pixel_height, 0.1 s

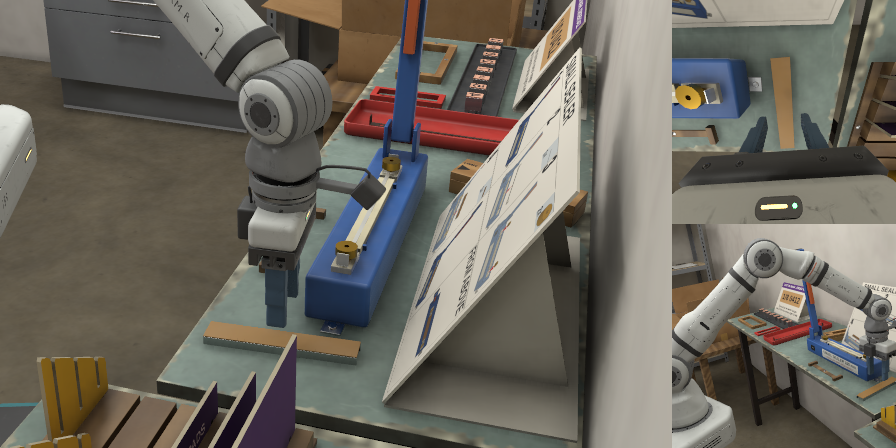R -37 531 811, 0 100 1, -17 1 -99, 48. Base. Camera 592, 2 47 88, 100 -4 0

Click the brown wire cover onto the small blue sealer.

R282300060500500500500 B500500500
